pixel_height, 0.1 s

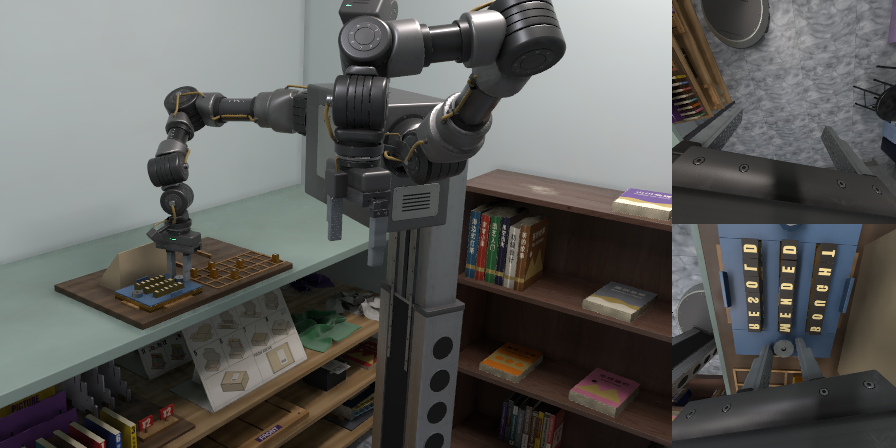R -387 707 1761, 0 100 0, -93 0 36, 33. L 39 342 995, 0 100 0, 47 0 -88, 110. Base. Camera 762, 1 30 95, 100 -4 0

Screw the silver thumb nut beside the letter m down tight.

R179274055500446500489 L353243420 B500500500
